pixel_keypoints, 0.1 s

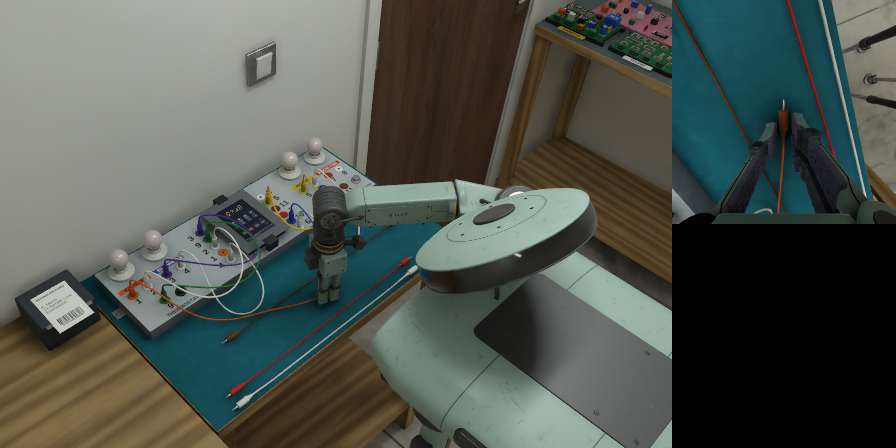R -23 145 1598, -5 71 70, 40 66 -64, 18. Base. Camera 2112, 5 -71 -70

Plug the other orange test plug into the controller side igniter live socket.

R491544502486592500491607503 B500500500
